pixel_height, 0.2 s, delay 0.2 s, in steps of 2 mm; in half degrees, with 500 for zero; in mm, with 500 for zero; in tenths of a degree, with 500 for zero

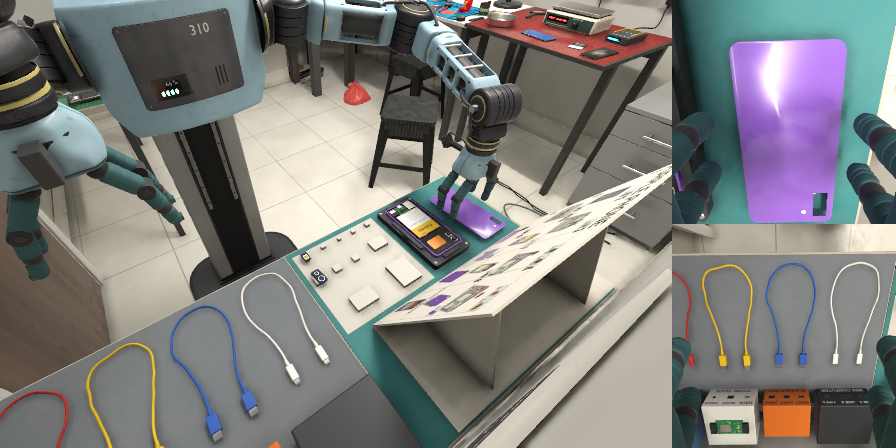R -255 250 246, 0 100 0, 83 0 56, 112, tips 19 -66 131, 19 66 131, -19 66 131, -19 -66 131. L 271 497 556, 0 100 0, 83 0 56, 86, tips 19 51 131, 19 -51 131, -19 -51 131, -19 51 131. Base. Camera 1297, -2 71 70, 100 3 0

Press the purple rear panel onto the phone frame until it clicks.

R106228523500500500500 L461204391500497500499t500500500i500500500m500500500r500500500 B500500500
